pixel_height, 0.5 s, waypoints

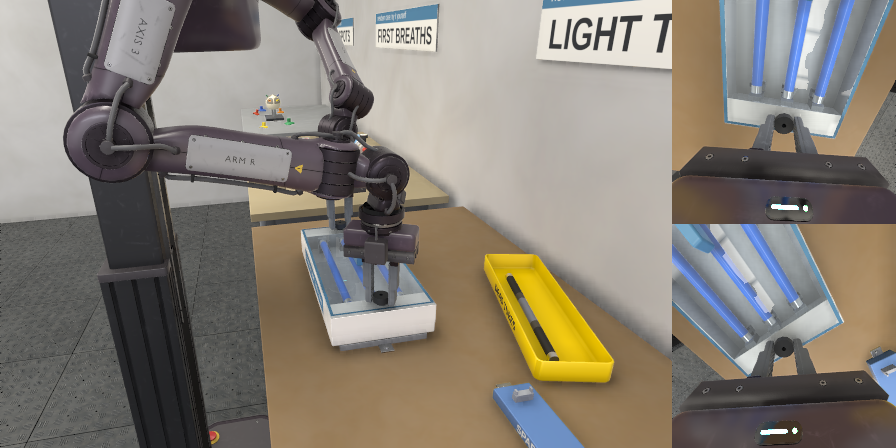R 63 398 669, 0 100 0, 95 0 -31, 27. L -2 399 994, 0 100 0, -96 0 -27, 27. Base. Camera 483, -1 38 93, 100 3 0

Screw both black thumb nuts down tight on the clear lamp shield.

R379294084500607500474 L339221084500607500474 B500500500
